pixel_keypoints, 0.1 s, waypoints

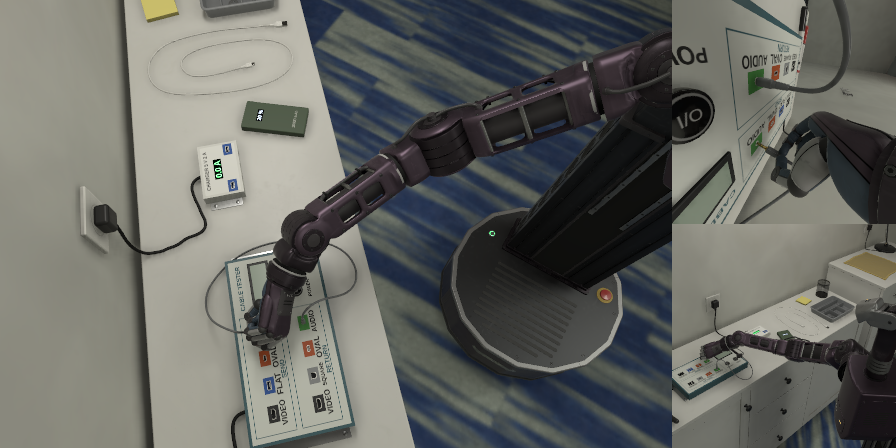R -147 183 809, -78 47 42, 32 87 -38, 0, tips 15 31 90, 17 44 92, 5 38 54, -8 36 48, -18 34 44. Camera 1681, 0 -39 -92

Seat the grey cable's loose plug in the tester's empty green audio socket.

R464620500410654502413671502t501505497i500497498m500500500r500500500l500499501
